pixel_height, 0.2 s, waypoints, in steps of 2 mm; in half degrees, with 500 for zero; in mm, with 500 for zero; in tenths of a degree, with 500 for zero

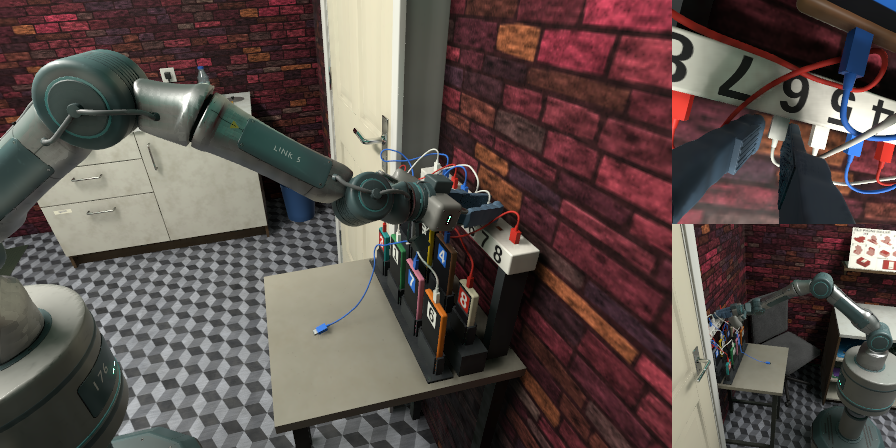R 247 342 602, 90 26 34, -35 -3 94, 21. Base. Camera 1360, -3 52 85, 100 6 0

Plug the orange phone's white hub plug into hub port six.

R477205509500500500508 B500500500
